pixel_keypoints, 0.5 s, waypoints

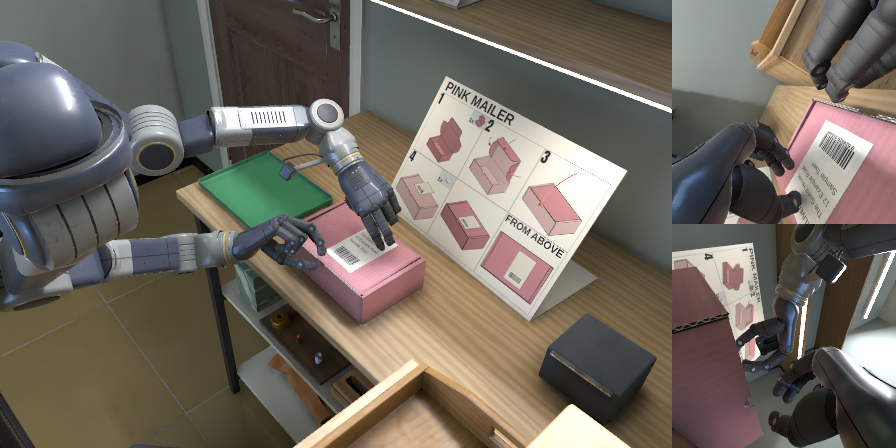R -37 57 1019, 86 50 -3, 49 -85 -17, 15, tips 14 32 125, 23 62 125, 6 62 125, -10 40 66, -22 39 59. L 81 24 1068, 42 77 47, -28 -39 88, 24, tips 15 -27 124, 23 -66 125, 6 -66 125, -10 -40 66, -21 -39 60. Base. Camera 789, -1 -77 -63

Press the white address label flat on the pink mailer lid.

R435498467487573467503532464t500488500i500513500m500512500r500500500l500500500 L508449497531519500540536494t503506501i500499500m500500500r500500500l500500500
